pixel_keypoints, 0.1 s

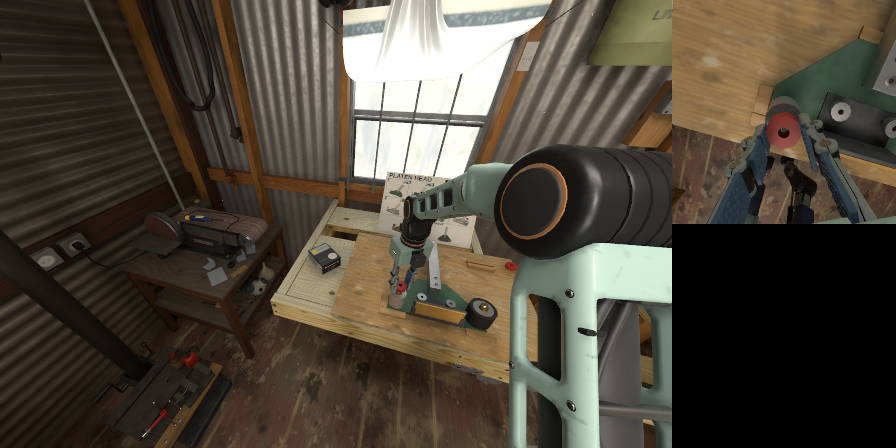R 203 189 702, 0 80 60, 96 -17 22, 36. Base. Camera 689, 0 -81 -58

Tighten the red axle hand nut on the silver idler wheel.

R571546501555588503569585499 B500500500
